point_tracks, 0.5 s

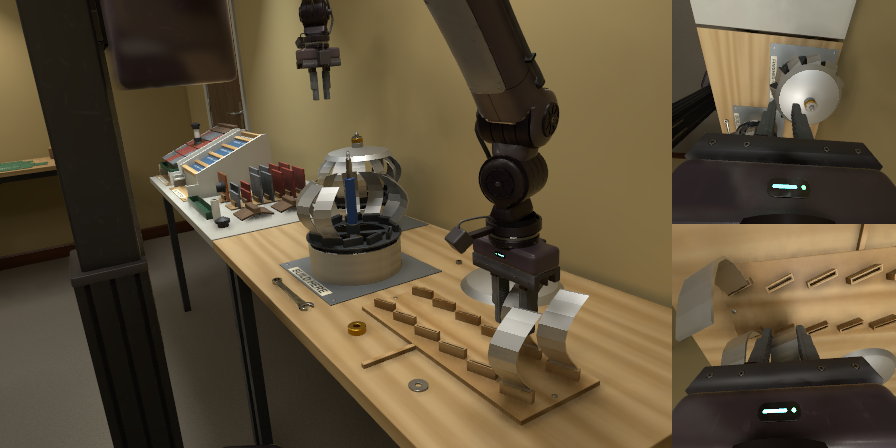R 251 134 696, 13 94 32, -46 -24 86, 34. L -40 -351 1349, 8 96 28, 88 -20 42, 22. Base. Camera 1183, -8 -95 -29
0: (512.6, 239.4, 0.657)
1: (528.6, 326.4, 0.673)
2: (499.0, 310.9, 0.719)
10: (316.4, 47.9, 1.315)
11: (327.2, 93.7, 1.358)
12: (313.6, 95.1, 1.340)
base: (0.000, 0.000, 0.000)

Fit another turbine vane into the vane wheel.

0: (512.2, 230.5, 0.655)
1: (524.6, 316.3, 0.676)
2: (501.7, 304.7, 0.712)
10: (316.6, 48.0, 1.315)
11: (327.3, 93.8, 1.358)
12: (313.7, 95.2, 1.340)
